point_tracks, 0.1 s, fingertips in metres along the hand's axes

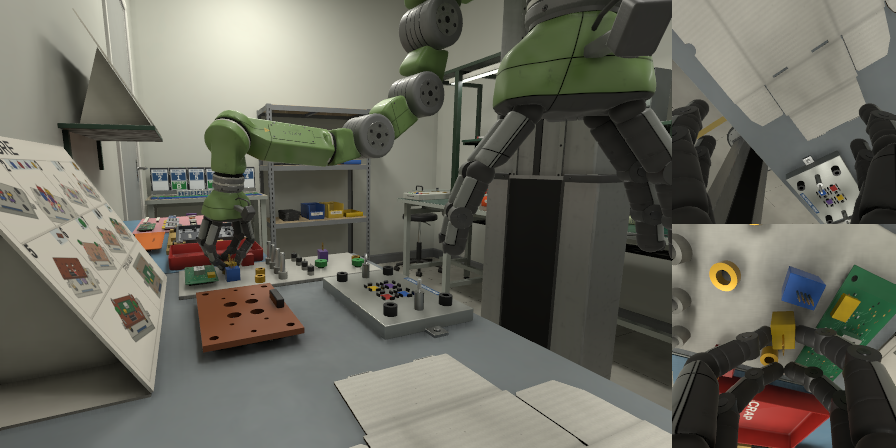R -231 73 763, -13 95 29, -70 12 -71, 15, tips 18 -16 146, 18 16 146, -18 7 144, -18 -8 144. L 165 9 277, 1 99 16, -98 -2 19, 126, tips 18 74 147, 18 -74 147, -18 -74 147, -18 74 147. Base. Camera 228, -1 -99 -16
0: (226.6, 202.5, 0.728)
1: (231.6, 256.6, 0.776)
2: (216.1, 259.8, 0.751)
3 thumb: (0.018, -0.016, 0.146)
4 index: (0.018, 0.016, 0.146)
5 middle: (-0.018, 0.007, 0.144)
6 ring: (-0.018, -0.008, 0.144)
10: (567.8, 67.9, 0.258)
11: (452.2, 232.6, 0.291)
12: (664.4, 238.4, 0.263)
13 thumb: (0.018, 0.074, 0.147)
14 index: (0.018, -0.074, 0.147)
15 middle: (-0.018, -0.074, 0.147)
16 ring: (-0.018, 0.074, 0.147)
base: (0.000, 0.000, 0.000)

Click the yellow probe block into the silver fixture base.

0: (226.5, 201.1, 0.728)
1: (228.2, 256.0, 0.770)
2: (219.5, 257.8, 0.756)
3 thumb: (0.018, 0.012, 0.131)
4 index: (0.018, -0.024, 0.122)
5 middle: (-0.018, -0.023, 0.123)
6 ring: (-0.018, 0.022, 0.123)
10: (568.0, 68.0, 0.258)
11: (452.4, 232.7, 0.291)
12: (664.6, 238.5, 0.263)
